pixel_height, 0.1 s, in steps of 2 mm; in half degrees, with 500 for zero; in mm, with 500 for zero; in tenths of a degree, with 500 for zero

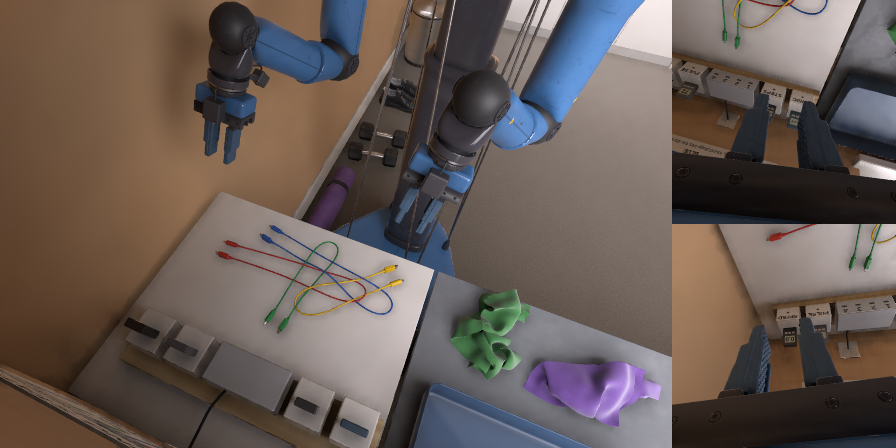R -203 555 552, -23 93 -29, 91 11 -40, 30. L 146 555 404, -28 93 -24, 90 16 -41, 29. Base. Camera 1656, 2 82 57, 100 -3 0

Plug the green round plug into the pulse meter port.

R220151550500500500500 L411217550500500500500 B500500500
